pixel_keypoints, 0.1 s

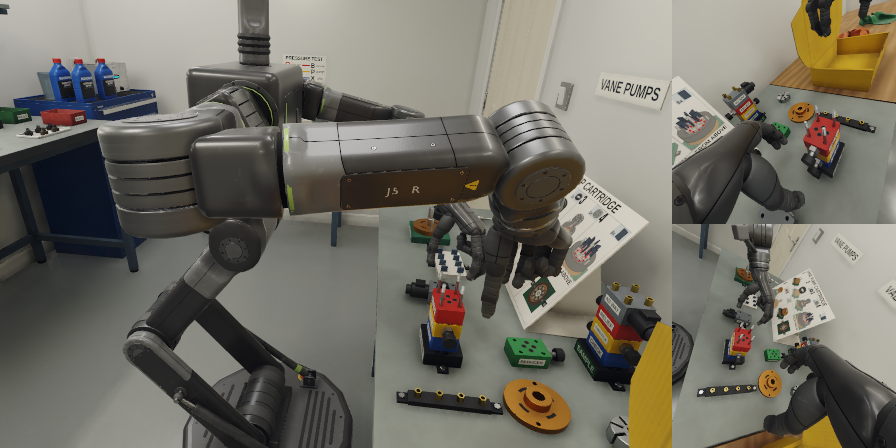R 208 83 504, -4 91 41, 63 -30 72, 72, tips 15 3 125, 24 90 126, 6 91 126, -10 41 66, -21 39 60. L 228 81 790, -22 96 19, -75 -29 59, 72, tips 15 -3 125, 23 -90 125, 7 -91 126, -10 -40 66, -22 -39 60. Base. Camera 530, 4 -91 -41

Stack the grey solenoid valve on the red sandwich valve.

R685465500651621503673577497t500500500i500501500m500500500l500500500 L635479524596546543633578520t500500500i500500500m500500500r500500500l500500500 B500500500
